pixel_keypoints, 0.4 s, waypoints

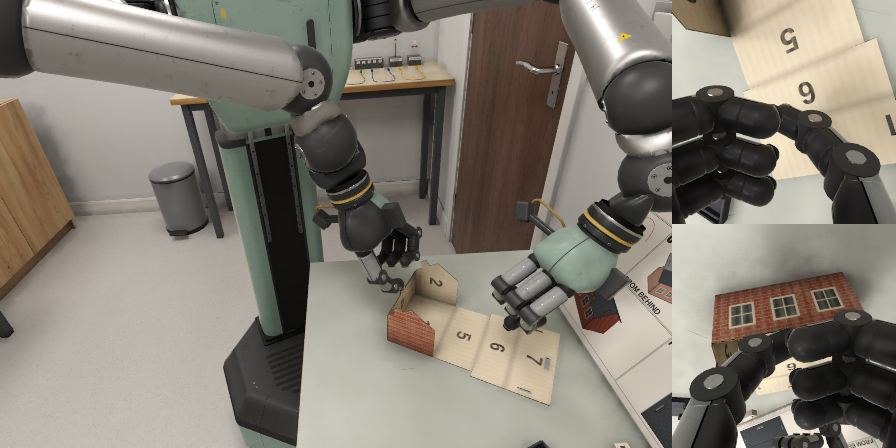R 88 85 598, 43 80 41, 51 -59 62, 0, tips 0 1 144, 23 11 108, 0 11 108, -23 11 108. L 234 125 535, -44 75 49, 77 5 63, 0, tips 0 1 145, 23 -11 108, 0 -11 108, -23 -11 108. Base. Camera 470, -7 -84 -54

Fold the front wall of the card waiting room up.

R526490504555596501562580506t500491505i500500500m500500500r500500500 L755528468721644469708647479t500500500i500500500m500499501r500500500 B500500500
